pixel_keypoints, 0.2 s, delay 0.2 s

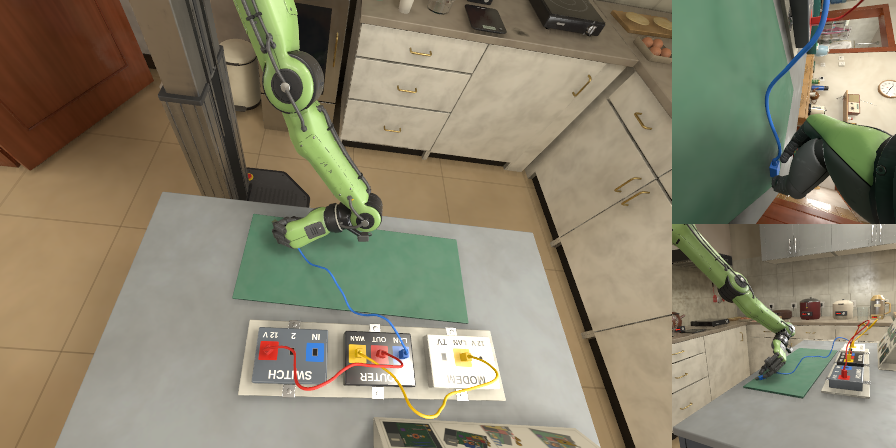R -131 6 746, -67 -21 71, -67 59 -46, 11, tips 15 28 124, 16 65 125, 6 43 74, -10 40 66. Base. Camera 1538, 12 -50 -86

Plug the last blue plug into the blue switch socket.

R475521506452497509440511505t500500500i500500500m500500500r500500499 B500500500
